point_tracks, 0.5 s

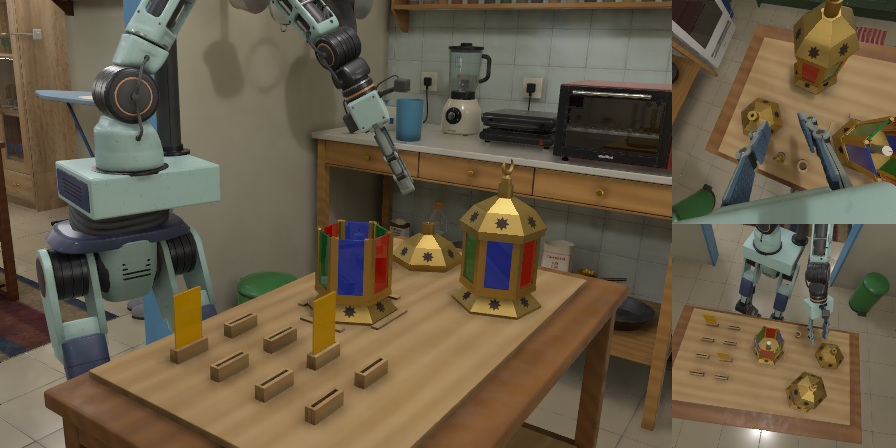R 133 -88 1293, 46 86 21, -7 27 -96, 50. Camera 480, 2 -96 -28
0: (375.3, 123.8, 1.267)
1: (402.2, 174.8, 1.326)
2: (403.3, 182.1, 1.259)

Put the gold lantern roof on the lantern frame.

0: (400.3, 146.4, 1.355)
1: (424.9, 192.4, 1.415)
2: (428.2, 200.3, 1.348)
